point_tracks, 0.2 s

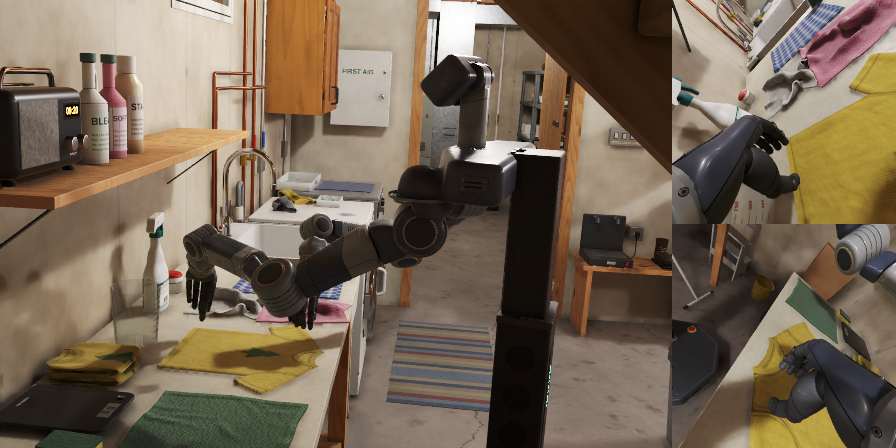R -63 236 1814, -4 98 20, -16 19 -97, 45, tips 15 17 124, 21 77 126, 4 77 125, -12 78 122, -27 80 109. L -328 217 1831, -16 96 22, 6 23 -97, 46, tips 15 -17 124, 21 -78 126, 4 -78 125, -12 -78 122, -27 -80 109. Base. Camera 673, 4 -98 -20
0: (311.1, 271.9, 1.790)
1: (312.1, 314.7, 1.846)
2: (306.9, 323.2, 1.783)
3: (0.015, 0.017, 0.124)
4: (0.021, 0.077, 0.126)
5: (0.004, 0.077, 0.125)
6: (-0.012, 0.078, 0.122)
7: (-0.027, 0.080, 0.109)
10: (209.0, 264.3, 1.805)
11: (201.4, 314.8, 1.799)
12: (204.6, 305.7, 1.863)
13: (0.015, -0.017, 0.124)
14: (0.021, -0.078, 0.126)
15: (0.004, -0.078, 0.125)
16: (-0.012, -0.078, 0.122)
17: (-0.027, -0.080, 0.109)
base: (0.000, 0.000, 0.000)

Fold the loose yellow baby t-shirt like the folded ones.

0: (309.7, 279.4, 1.795)
1: (310.7, 321.6, 1.851)
2: (305.6, 330.5, 1.788)
10: (203.7, 271.1, 1.823)
11: (196.0, 321.1, 1.817)
12: (199.3, 311.8, 1.881)
14: (0.021, -0.077, 0.125)
